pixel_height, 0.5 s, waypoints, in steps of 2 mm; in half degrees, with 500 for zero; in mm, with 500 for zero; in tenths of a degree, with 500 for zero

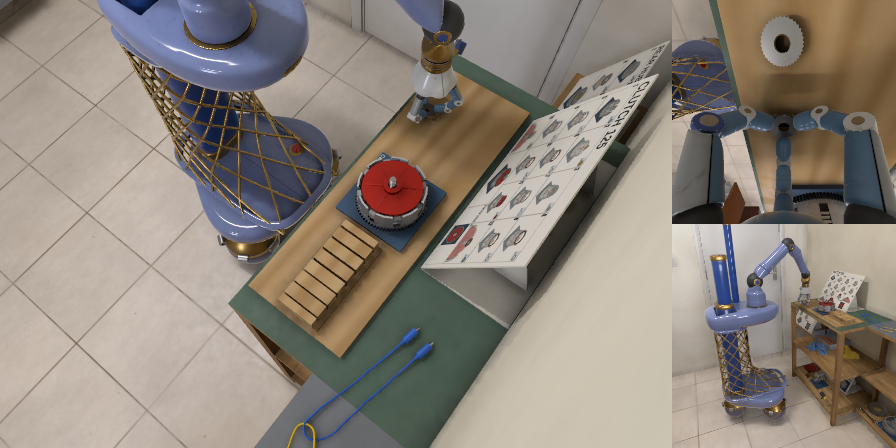R 148 1000 721, -1 100 -1, 36 -1 -93, 25, tips 0 -21 132, 18 10 132, -18 10 132. Base. Camera 1838, -4 91 41, 100 5 0

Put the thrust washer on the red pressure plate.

R428094452500500500485t500504498i492497496m506497496 B500500500
